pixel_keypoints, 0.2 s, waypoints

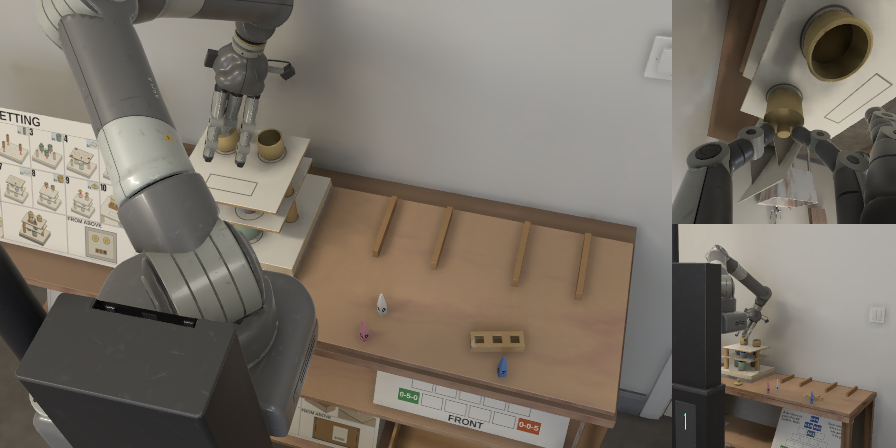R -220 -204 1530, -35 64 69, 14 76 -63, 19, tips 0 -23 176, 30 103 173, 0 19 177, -30 102 172. Camera 1302, -7 -63 -77

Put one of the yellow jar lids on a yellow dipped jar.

R403272500386329503387357497t500493500i500516489m500509501r500518489
